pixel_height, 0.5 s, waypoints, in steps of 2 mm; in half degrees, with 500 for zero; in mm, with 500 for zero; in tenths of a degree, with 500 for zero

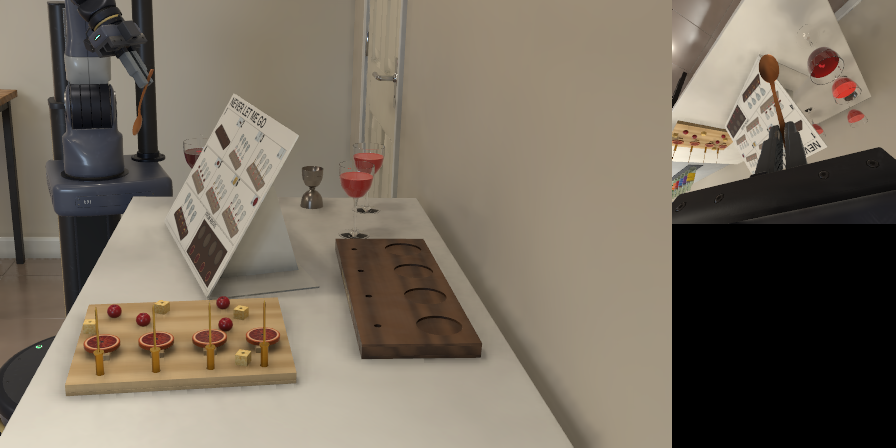R -384 243 1663, 55 80 -24, 40 0 92, 7. Base. Camera 1348, 1 31 95, 100 -3 0

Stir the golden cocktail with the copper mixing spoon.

R177078552500500500494
